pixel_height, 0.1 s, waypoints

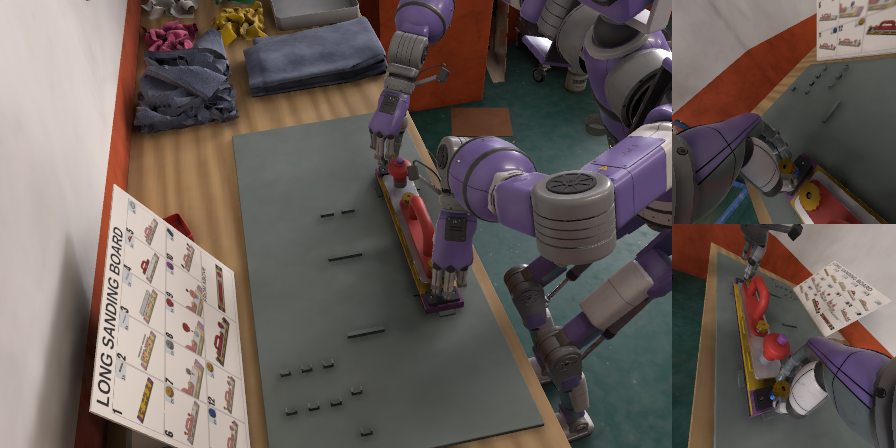R 65 850 1075, 0 100 0, -50 0 -87, 18, tips 14 31 124, 24 64 125, 6 64 125, -10 40 63. L 130 848 713, 0 100 0, 18 0 98, 21, tips 15 -27 124, 24 -63 125, 6 -63 126, -10 -40 66. Base. Camera 915, -5 70 72, 100 7 0

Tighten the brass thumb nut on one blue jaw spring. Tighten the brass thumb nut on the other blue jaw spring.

R391155066500537499485t503519494i499490497m499490496r500500497 L442282067500536500482t501484496i499507498m500509497r500500497 B499500500
